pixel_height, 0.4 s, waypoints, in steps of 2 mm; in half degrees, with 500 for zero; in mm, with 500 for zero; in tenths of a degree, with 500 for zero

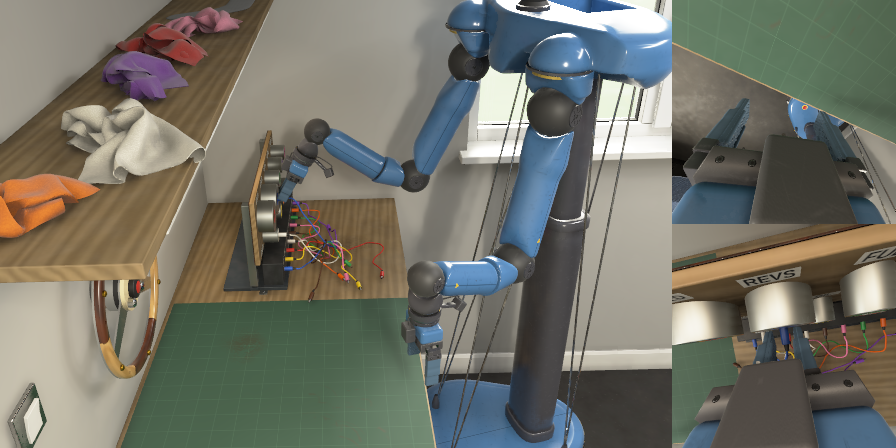R -184 868 1787, -49 87 0, 0 0 100, 27. L 159 976 1137, 0 100 0, -26 0 97, 94. Base. Camera 1958, -2 48 88, 100 3 0

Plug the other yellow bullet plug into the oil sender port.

R297186558500484499500 L421363491 B500500500
